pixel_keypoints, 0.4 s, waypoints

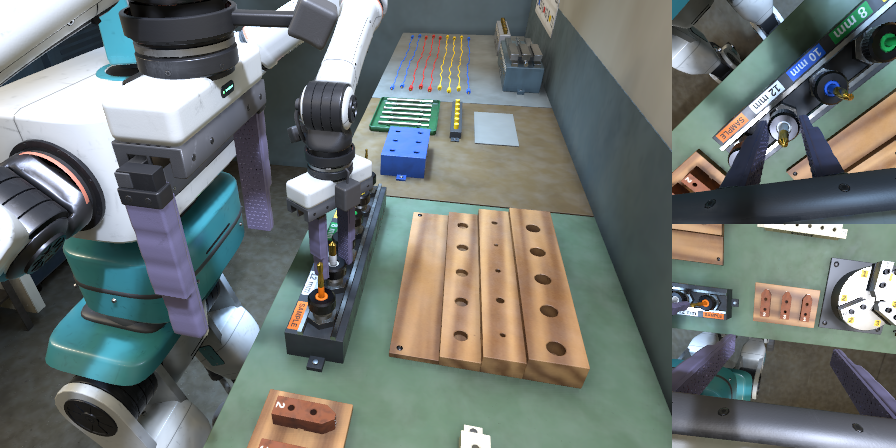R -92 32 403, 2 82 57, -25 56 -79, 128. L -4 62 755, 3 83 56, 72 -41 56, 42. Base. Camera 581, -2 -82 -57

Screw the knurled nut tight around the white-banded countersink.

R367358500 L494460500513557473480554528 B500500500
